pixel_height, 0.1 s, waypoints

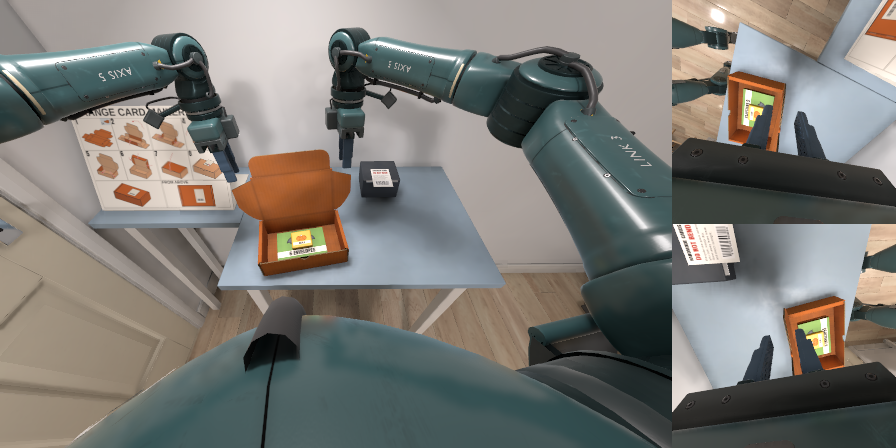R 22 303 477, -2 100 -8, 18 -8 -98, 30. L -235 302 422, 8 99 -9, -20 11 97, 30. Base. Head -11 49. Camera 517, 0 75 66, 100 0 0

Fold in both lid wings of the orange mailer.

R343166194500500500495 L234179194500501500495 B500500500 E499500
